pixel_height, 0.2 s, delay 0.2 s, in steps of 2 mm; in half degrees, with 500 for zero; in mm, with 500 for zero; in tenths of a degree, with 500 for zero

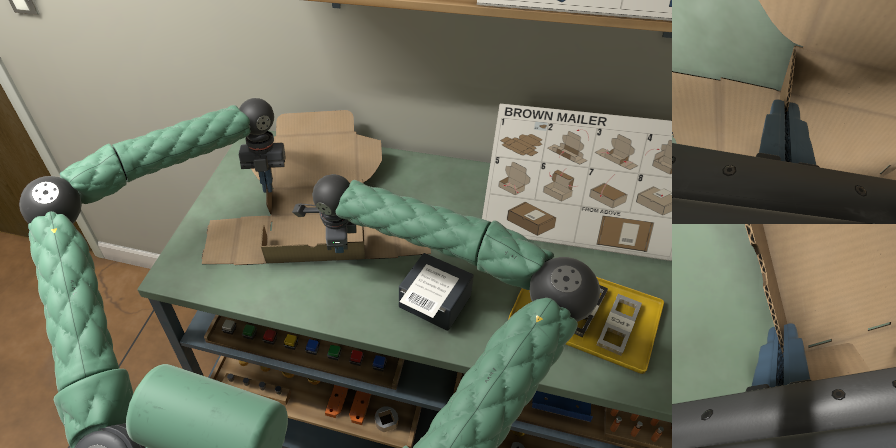R -70 1111 975, 0 99 16, 0 -16 99, 3. L -257 1088 1175, 0 99 -14, 100 0 0, 2. Base. Camera 2100, -5 73 69, 100 7 0

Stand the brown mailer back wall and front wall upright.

R338241496484501500497 L266193506534501500498 B500500500
